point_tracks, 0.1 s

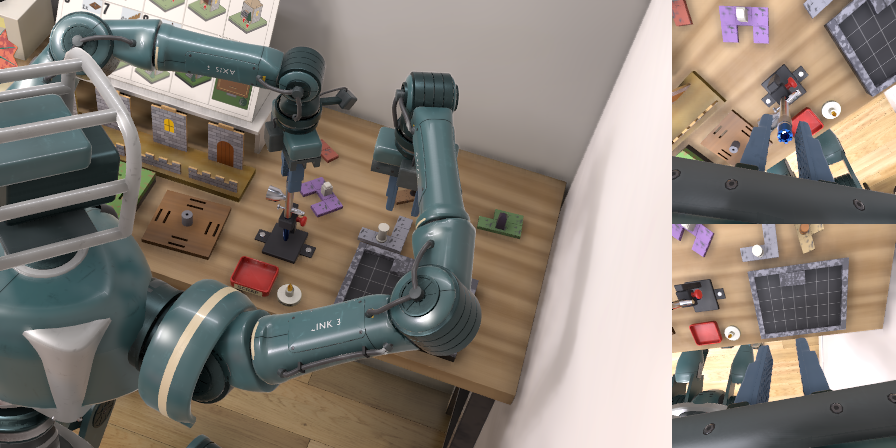R 99 -30 1354, -10 64 76, 97 23 -7, 26. L -70 -74 1461, -11 65 75, 31 74 -60, 26. Base. Camera 1234, 10 -64 -76
0: (416.8, 144.2, 1.263)
1: (387.4, 198.9, 1.356)
2: (418.5, 206.3, 1.352)
10: (296.0, 119.8, 1.371)
11: (294.4, 186.2, 1.448)
12: (286.4, 165.6, 1.475)
base: (0.000, 0.000, 0.000)

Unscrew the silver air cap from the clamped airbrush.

0: (416.7, 144.3, 1.263)
1: (387.4, 199.0, 1.356)
2: (418.4, 206.4, 1.352)
10: (295.8, 122.3, 1.375)
11: (291.4, 184.6, 1.456)
12: (289.0, 171.4, 1.474)
